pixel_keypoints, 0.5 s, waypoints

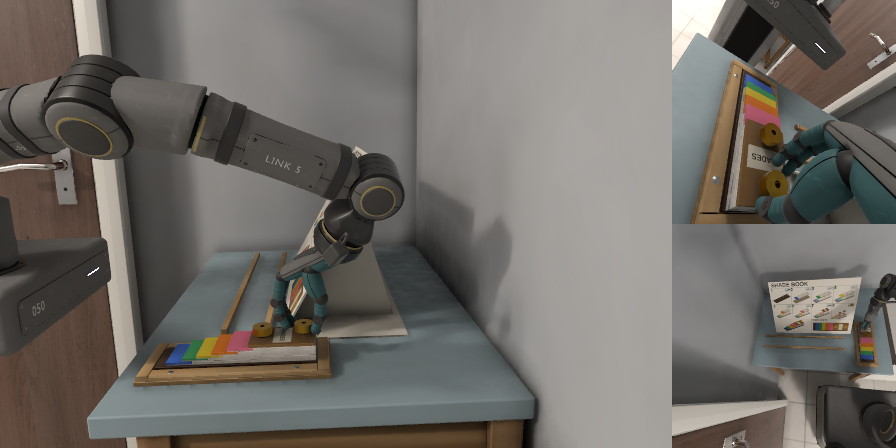R -46 133 674, 3 98 21, -85 -8 51, 32, tips 13 17 104, 20 61 105, 5 62 105. Base. Camera 1101, -3 -98 -20

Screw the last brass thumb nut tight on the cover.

R461517501478650504453641497t500505500i500496500m500495500 B500500500
